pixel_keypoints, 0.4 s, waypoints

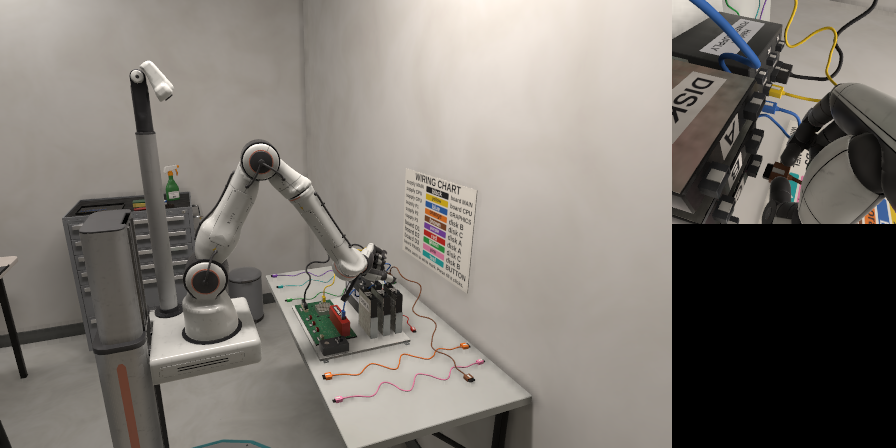R 198 187 1506, 83 34 44, -33 -32 89, 7, tips 25 46 155, 25 84 157, 9 64 89, -14 60 80, -31 60 72. Base. Camera 814, -1 -96 -29

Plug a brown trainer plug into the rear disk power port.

R527561499555577503553574496t502517492i504484492m500500500r500500500l500500500 B500500500
